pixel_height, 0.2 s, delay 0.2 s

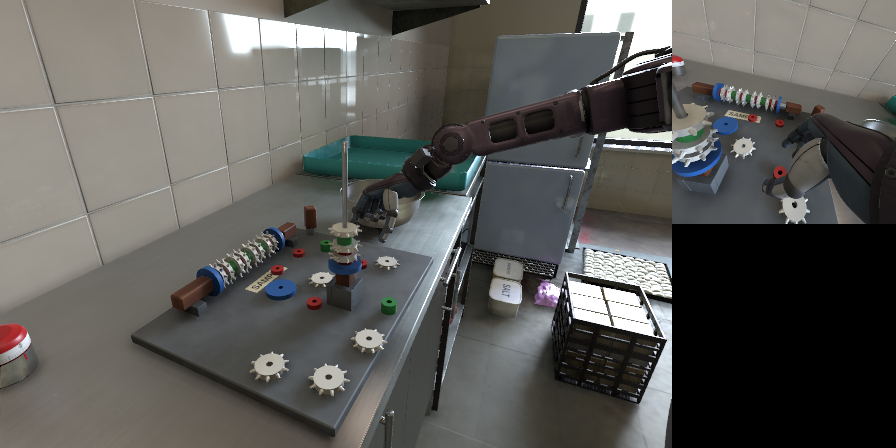R 55 275 599, -31 89 -34, -74 0 68, 31, tips 12 10 105, 13 69 105, 5 37 62, -8 35 54, -18 32 50. Base. Camera 372, 0 40 92, 100 1 0

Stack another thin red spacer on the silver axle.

R367246056500509500499t500499500i500501500m500500499r500499500l500500500 B500500500
